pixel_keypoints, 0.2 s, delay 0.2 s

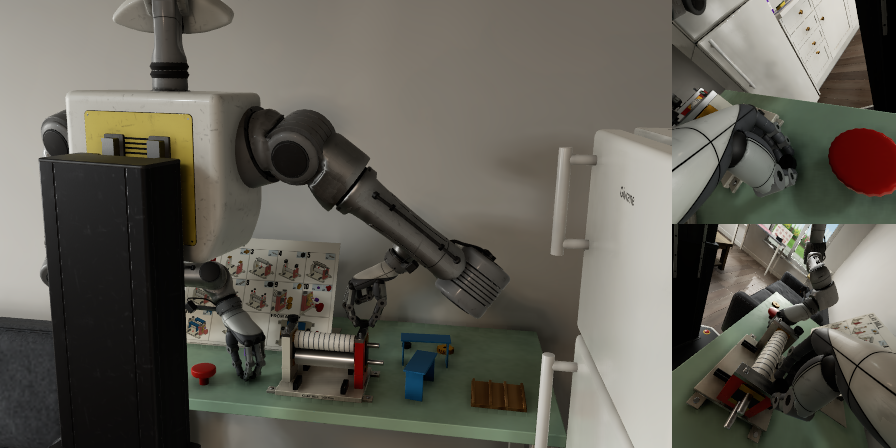R 66 225 1571, -6 97 22, -98 -9 16, 17, tips 16 34 134, 25 67 135, 7 67 136, -11 47 60. L -218 354 1607, 2 98 19, -76 -11 64, 17, tips 16 -34 134, 26 -66 135, 7 -68 135, -11 -44 68. Base. Camera 707, 1 -98 -21

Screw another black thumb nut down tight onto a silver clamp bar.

R530568500537644500518640500t500499500i500501500m500500500r500500500 L409624492408694489416698495t501483494i499507498m500510496r500499495 B500500500
